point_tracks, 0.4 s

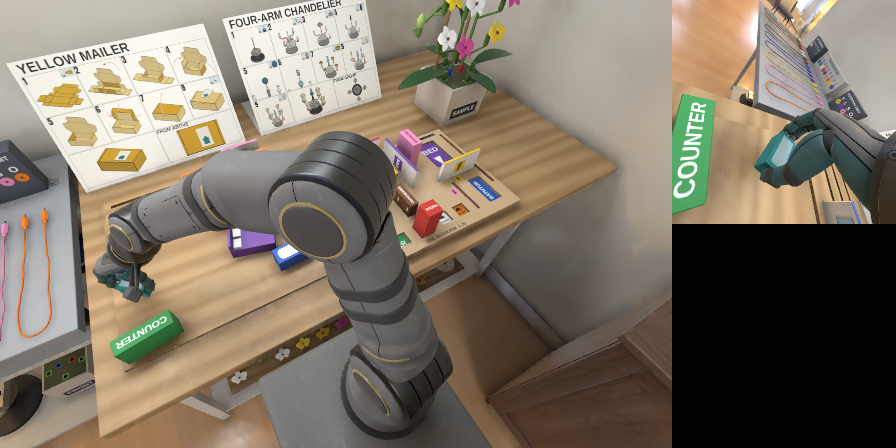R -370 111 592, -1 59 80, -99 -10 7, 47, tips 13 10 104, 18 69 105, 3 70 105. Base. Camera 612, 0 -60 -80
0: (93.7, 249.0, 0.495)
1: (150.2, 285.9, 0.590)
2: (115.2, 281.8, 0.594)
3: (0.013, 0.010, 0.104)
4: (0.018, 0.069, 0.105)
5: (0.003, 0.070, 0.105)
base: (0.000, 0.000, 0.000)

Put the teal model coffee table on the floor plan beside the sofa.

0: (125.9, 207.1, 0.474)
1: (175.4, 250.1, 0.571)
2: (145.8, 249.1, 0.571)
3: (0.014, 0.024, 0.103)
4: (0.018, 0.059, 0.104)
5: (0.003, 0.066, 0.104)
